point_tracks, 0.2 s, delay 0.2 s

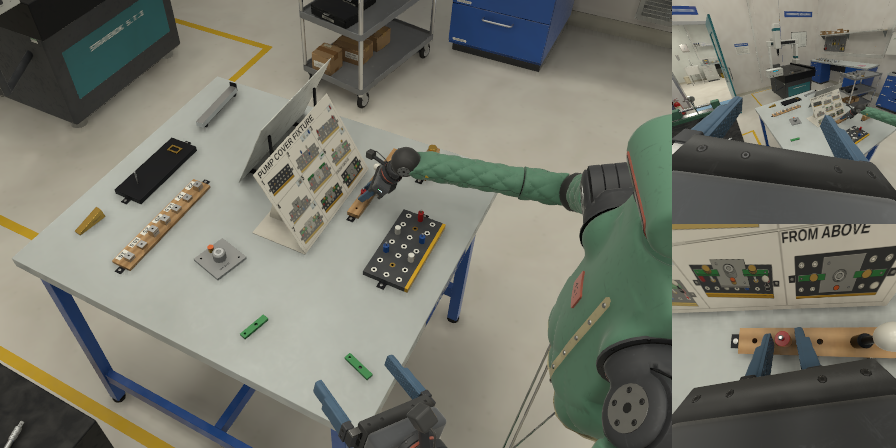R 90 -95 2053, -56 42 72, 29 -71 64, 30. L 31 211 887, -53 -57 64, 83 -17 53, 110. Base. Camera 1491, -3 -67 -74
0: (386.3, 175.1, 1.967)
1: (361.1, 198.4, 2.037)
2: (365.2, 187.7, 2.070)
10: (410.0, 445.7, 0.810)
11: (394.6, 363.4, 0.921)
12: (317.7, 391.9, 0.852)
base: (0.000, 0.000, 0.000)

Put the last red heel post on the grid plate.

0: (386.5, 175.5, 1.967)
1: (362.3, 195.3, 2.047)
2: (364.0, 191.0, 2.060)
10: (410.1, 445.8, 0.811)
11: (394.7, 363.3, 0.921)
12: (317.8, 391.9, 0.852)
